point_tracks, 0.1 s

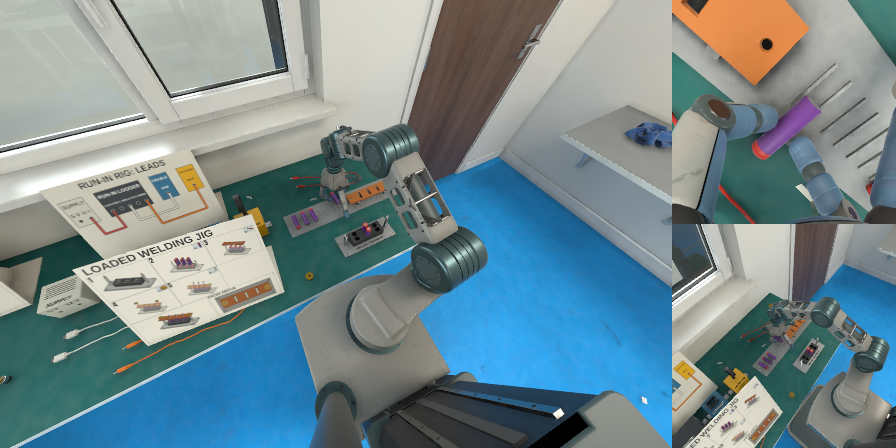R -7 -117 958, 0 54 84, -89 38 -24, 21, tips 0 -20 158, 112 0 147, 0 20 158, -112 0 148. Base. Head -23 57. Camera 766, 0 -54 -84
0: (333.2, 175.5, 0.857)
1: (337.7, 194.0, 0.963)
2: (329.1, 197.3, 0.953)
3: (0.000, -0.020, 0.158)
4: (0.112, 0.000, 0.147)
5: (0.000, 0.020, 0.158)
6: (-0.112, 0.000, 0.148)
base: (0.000, 0.000, 0.000)
head: (-0.399, 1.000)

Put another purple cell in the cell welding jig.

0: (333.3, 175.4, 0.857)
1: (337.8, 193.9, 0.963)
2: (328.9, 197.4, 0.953)
4: (0.118, 0.000, 0.143)
5: (0.000, 0.021, 0.158)
6: (-0.119, 0.000, 0.143)
head: (-0.398, 0.999)
